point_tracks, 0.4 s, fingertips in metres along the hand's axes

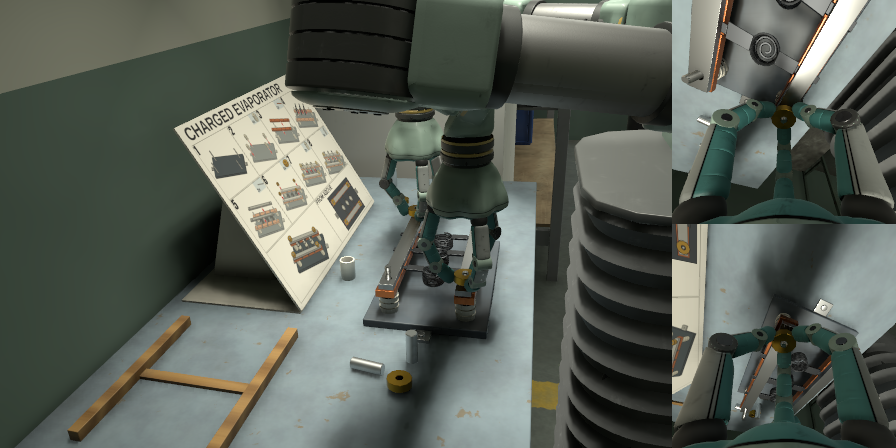R 131 -25 961, 7 92 39, 91 10 -40, 22, tips 0 -19 146, 17 9 145, -16 10 146. L 163 63 748, 8 92 39, 76 -31 57, 22, tips 0 19 145, 17 -9 145, -17 -9 145. Base. Camera 1289, -8 -92 -39
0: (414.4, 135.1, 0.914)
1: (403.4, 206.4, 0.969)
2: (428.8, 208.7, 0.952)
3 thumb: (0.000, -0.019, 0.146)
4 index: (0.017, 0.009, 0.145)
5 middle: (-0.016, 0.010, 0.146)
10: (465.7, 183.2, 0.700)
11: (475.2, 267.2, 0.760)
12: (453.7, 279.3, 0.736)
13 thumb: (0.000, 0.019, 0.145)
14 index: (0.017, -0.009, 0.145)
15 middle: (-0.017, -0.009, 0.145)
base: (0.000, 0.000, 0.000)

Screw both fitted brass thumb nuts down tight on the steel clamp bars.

0: (415.0, 134.0, 0.913)
1: (414.2, 203.5, 0.972)
2: (419.0, 209.6, 0.947)
3 thumb: (0.000, -0.005, 0.139)
4 index: (0.000, 0.002, 0.136)
5 middle: (0.000, -0.001, 0.136)
10: (466.2, 182.4, 0.700)
11: (476.6, 273.0, 0.744)
12: (454.2, 271.9, 0.751)
13 thumb: (0.000, 0.003, 0.137)
14 index: (-0.002, 0.001, 0.134)
15 middle: (0.002, 0.002, 0.134)
